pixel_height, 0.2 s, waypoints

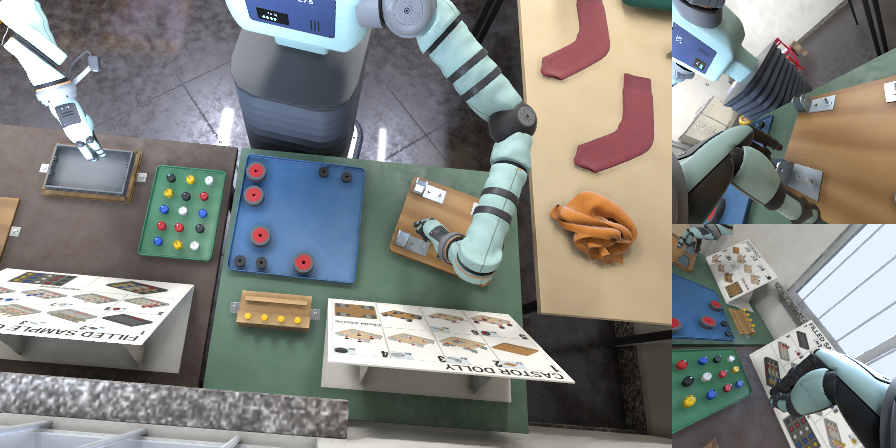R -419 846 430, 6 98 -16, 37 -17 -91, 0, tips 12 34 104, 18 42 105, 4 41 105. L 270 994 305, 0 100 0, 55 0 -84, 53, tips 15 4 104, 12 -86 105, 6 -37 62. Base. Camera 1065, 6 94 32, 100 -6 0

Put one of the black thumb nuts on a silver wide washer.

R098152219500500500500t500504499i500497499m500499500 L427240071500500500508t499506499i501497499m500500500 B500500500
